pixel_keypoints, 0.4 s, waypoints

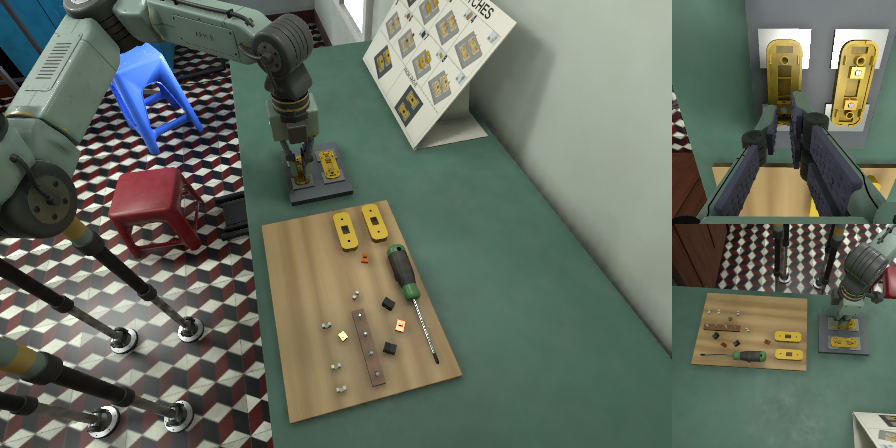R -74 -119 702, 2 59 81, 97 -20 13, 11. Camera 552, -2 -59 -81

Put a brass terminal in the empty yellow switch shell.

R457342504458416504470413503
